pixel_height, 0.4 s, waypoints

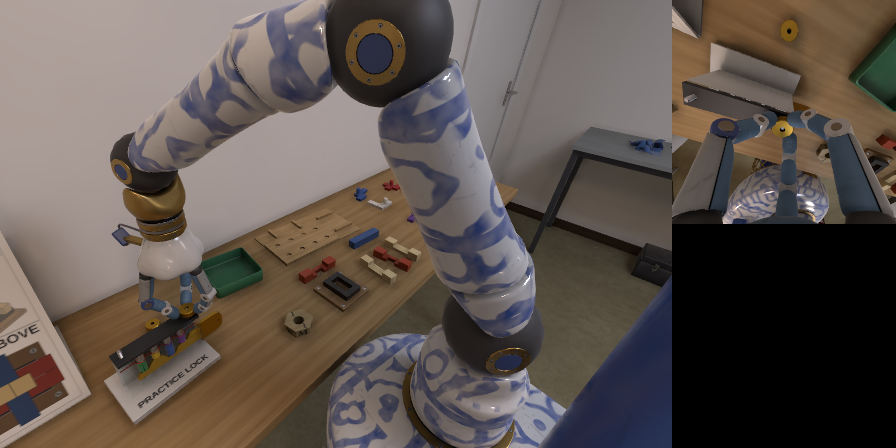R -226 422 391, 1 100 0, 75 0 66, 19, tips 0 -18 146, 14 5 145, -12 16 145. Base. Camera 529, 3 54 84, 100 -5 0

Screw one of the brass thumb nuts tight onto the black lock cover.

R184305108500509499484t500512495i486503494m506479492 B500500500
